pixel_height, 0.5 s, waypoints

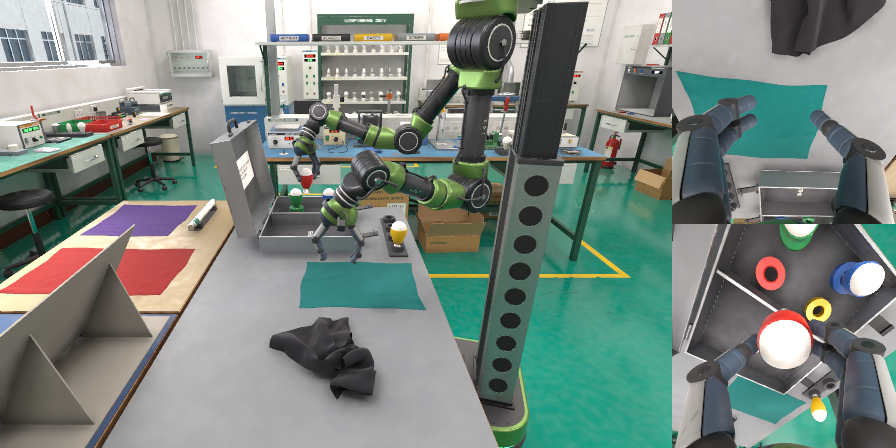R -116 430 1503, 1 100 -1, 76 0 64, 45, tips 0 -31 145, 12 33 147, -12 30 146. L 4 471 917, -2 100 0, -100 -2 3, 60, tips 0 39 146, 12 -38 147, -12 -38 147. Base. Camera 634, 0 39 92, 100 1 0

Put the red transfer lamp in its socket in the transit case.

R293190138501501501486t500515497i500485497m500489498 L338254163500500500501t500501500i500500500m500500500 B500500500
